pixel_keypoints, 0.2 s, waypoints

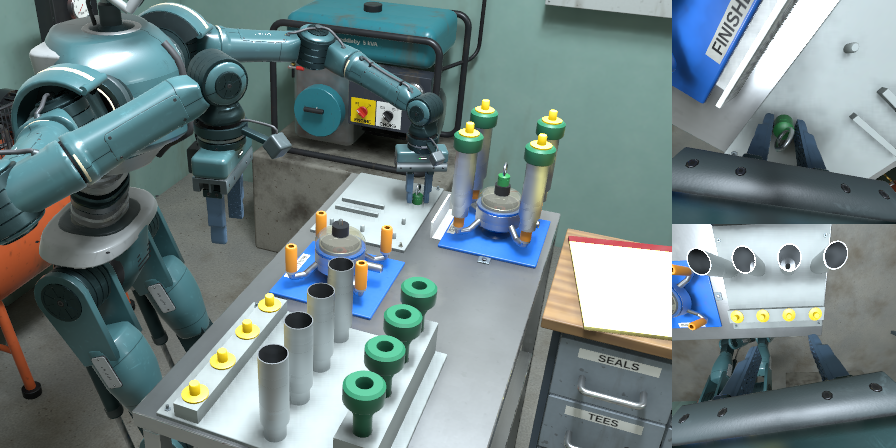R -151 -3 1030, -1 87 50, -20 49 -85, 62. L 184 -61 1664, -2 87 49, -100 0 -5, 27. Base. Camera 783, 2 -87 -49

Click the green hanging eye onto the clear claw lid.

R386377500 L584385500576458500584458500
